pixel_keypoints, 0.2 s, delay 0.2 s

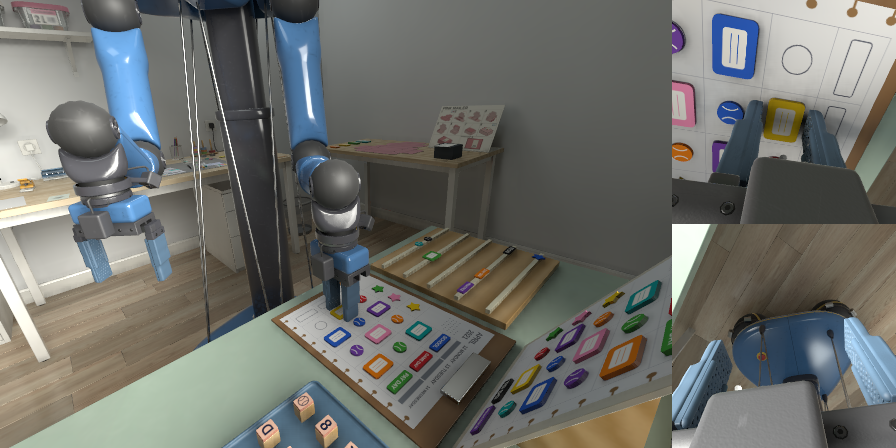R -332 78 518, 5 93 37, -100 3 6, 94. L 10 147 563, 6 93 37, -67 -24 70, 35. Base. Camera 362, -5 -93 -37

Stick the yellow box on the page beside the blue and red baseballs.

R274465500 L501528497494609497516628497 B500500500
